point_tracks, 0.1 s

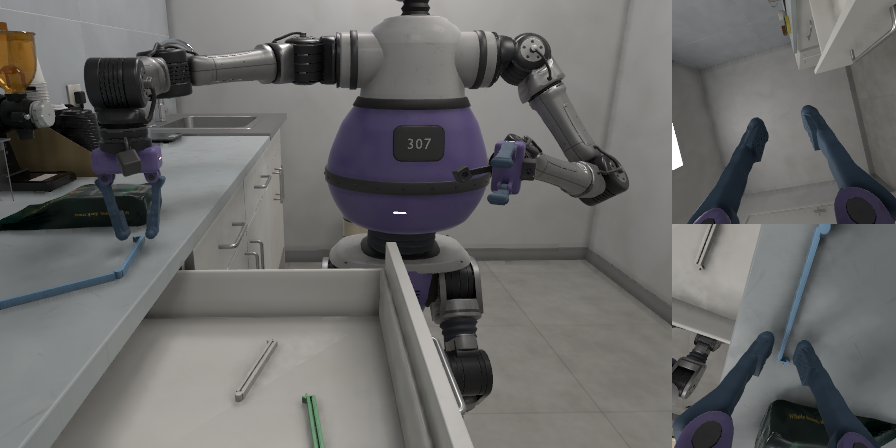R -298 6 736, 0 95 31, -99 5 -15, 24. L 252 -67 752, -41 28 -87, 0 95 31, 40. Camera 431, 0 -95 -31
0: (125.4, 147.4, 0.698)
1: (151.5, 226.5, 0.739)
2: (120.8, 228.0, 0.733)
10: (507.8, 164.9, 0.856)
11: (497.6, 198.0, 0.761)
12: (501.6, 159.8, 0.743)

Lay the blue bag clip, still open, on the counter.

0: (122.7, 118.7, 0.688)
1: (156.7, 200.2, 0.730)
2: (110.6, 202.2, 0.720)
10: (507.8, 164.9, 0.856)
11: (497.6, 198.0, 0.762)
12: (501.6, 159.7, 0.743)
